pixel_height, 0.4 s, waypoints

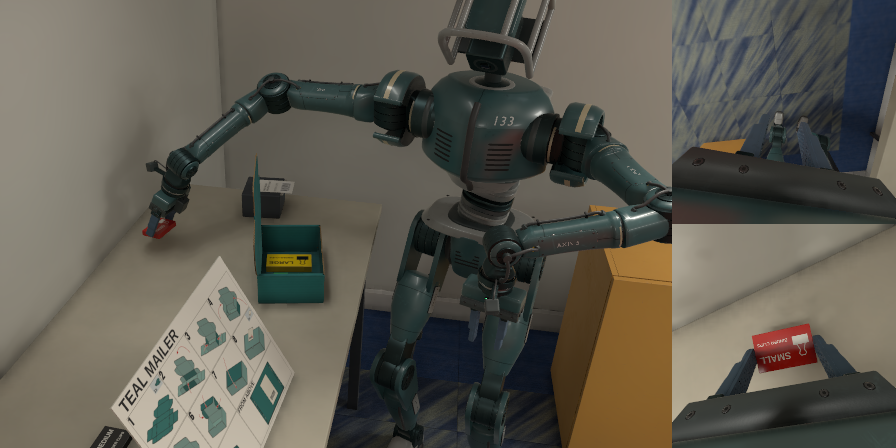R -433 916 1597, -38 91 15, 35 -1 94, 78. L 316 850 1069, -1 100 0, -87 -1 49, 40. Base. Camera 986, 1 49 87, 100 -3 0

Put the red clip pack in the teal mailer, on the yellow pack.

R165188187499484499492 L485337137
